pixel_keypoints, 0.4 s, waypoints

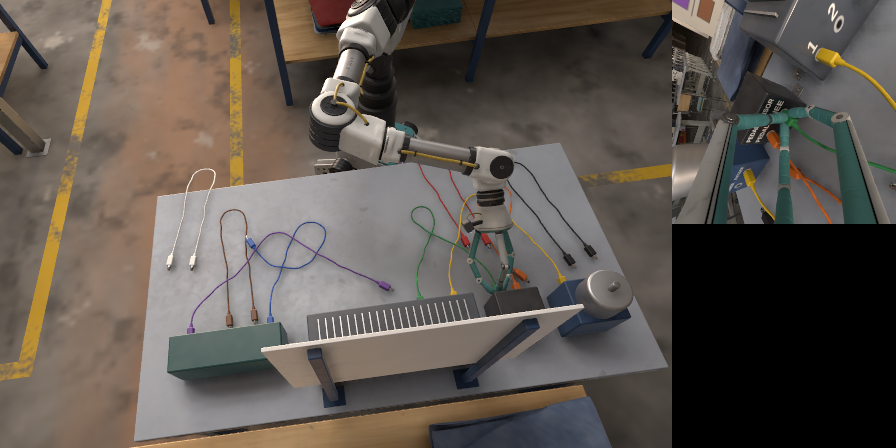R 378 154 1010, 14 98 16, -3 -15 99, 5, tips 0 0 195, 11 7 198, -11 7 198. Base. Camera 1039, -6 -49 -87

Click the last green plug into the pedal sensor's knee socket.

R656521502663599496657592506t500508497i477488490m523489490 B500500500
